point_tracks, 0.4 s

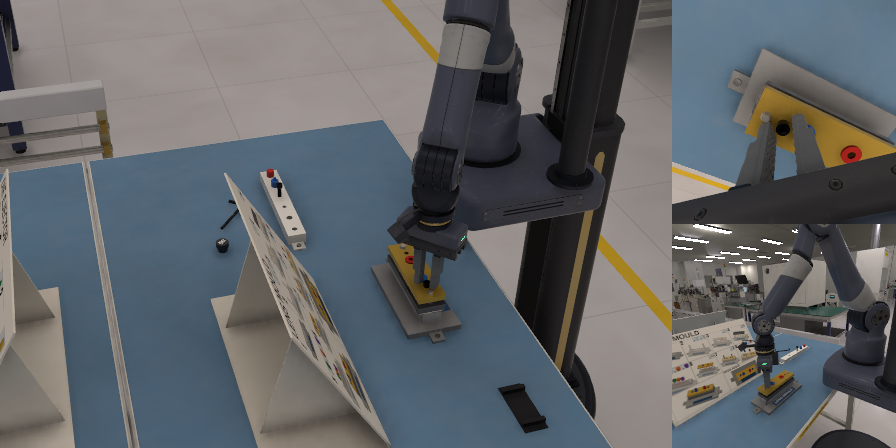R 157 93 1635, -2 82 57, -86 -30 40, 19. Base. Camera 1910, 1 -81 -58
0: (431.5, 220.0, 1.566)
1: (436.2, 280.8, 1.627)
2: (415.9, 273.5, 1.642)
base: (0.000, 0.000, 0.000)

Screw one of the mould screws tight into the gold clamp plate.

0: (431.4, 220.4, 1.565)
1: (431.1, 279.4, 1.630)
2: (420.7, 275.5, 1.639)
